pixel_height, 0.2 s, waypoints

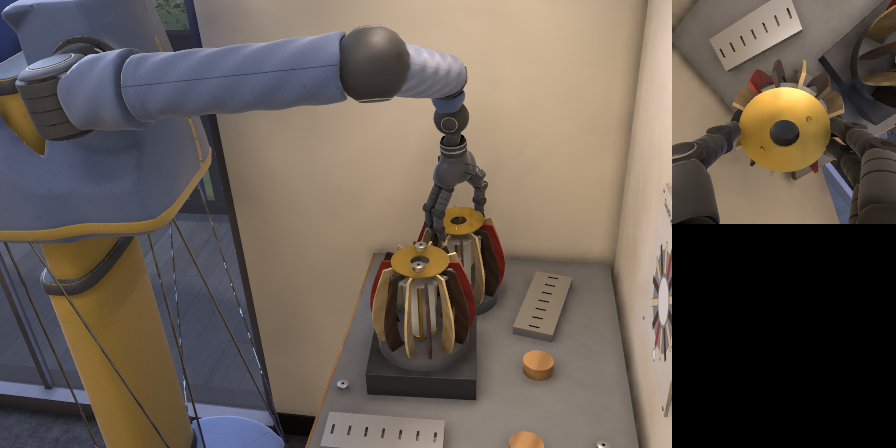R 210 846 1423, 6 100 5, -82 8 -57, 111, tips 0 -67 177, 15 66 178, -15 66 178. Base. Camera 1071, -5 51 86, 100 10 0

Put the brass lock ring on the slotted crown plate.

R457217224500500500486t500504500i500497501m500497501 B500500500
